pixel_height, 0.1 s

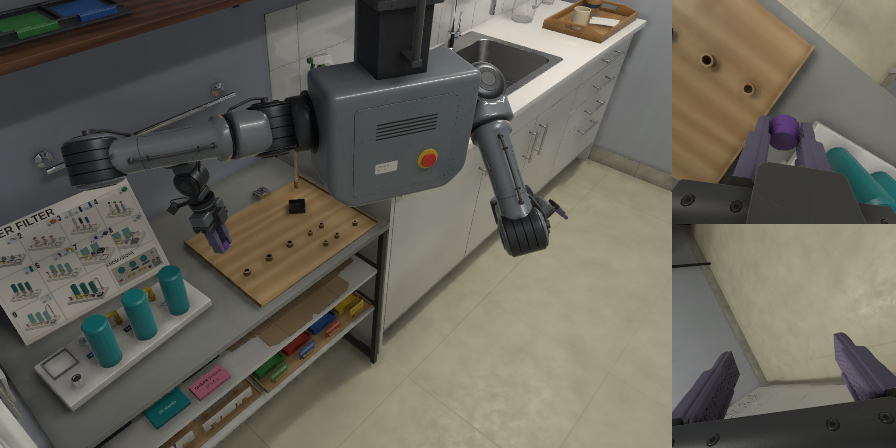R 658 1052 1214, 68 70 21, -65 71 -26, 94. L -307 943 1022, 23 97 -7, -32 0 -95, 29. Base. Camera 1118, 0 65 76, 100 0 0

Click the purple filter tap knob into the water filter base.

R549226066 L204247184492483504471 B500500500
